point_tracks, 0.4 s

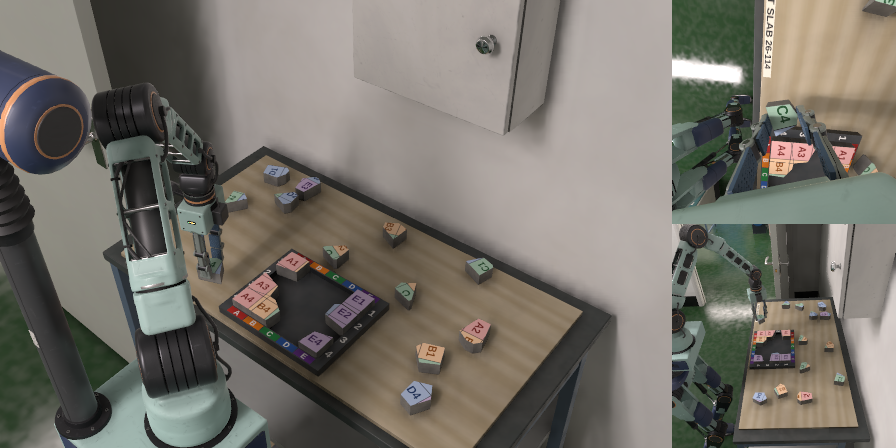R -269 80 1720, 2 74 67, 32 -64 70, 44. Base. Camera 2094, -3 -76 -65
0: (203.1, 218.6, 1.640)
1: (204.1, 270.3, 1.697)
2: (216.8, 250.3, 1.743)
base: (0.000, 0.000, 0.000)

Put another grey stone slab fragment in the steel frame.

0: (245.9, 241.7, 1.581)
1: (243.7, 292.7, 1.642)
2: (260.1, 275.3, 1.679)
